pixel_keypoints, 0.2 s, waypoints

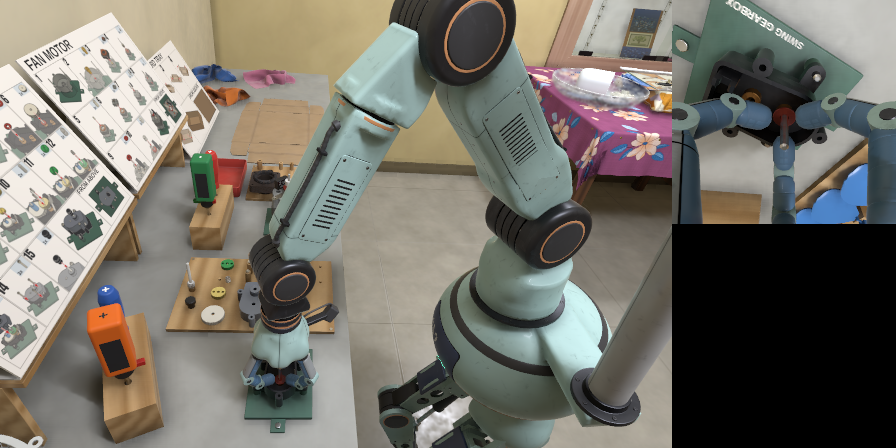R -94 258 704, -9 79 60, 4 60 -80, 22, tips 0 -19 133, 17 9 133, -17 10 133. Base. Camera 671, 8 -80 -60

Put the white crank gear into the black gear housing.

R444657500445708503443745497t500499500i501501500m499501500 B501500500
